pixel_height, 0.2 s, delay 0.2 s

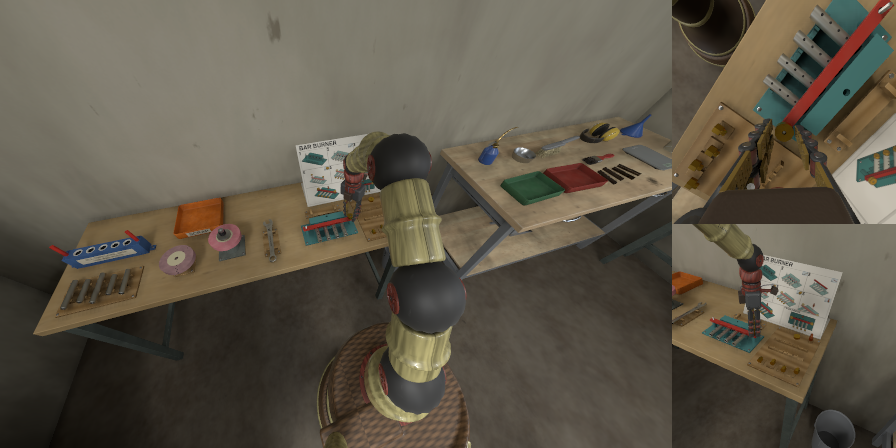R 70 773 675, 0 100 0, -84 0 55, 34. Camera 841, 0 78 62, 100 0 0

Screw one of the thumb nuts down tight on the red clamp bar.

R350213067500441500490
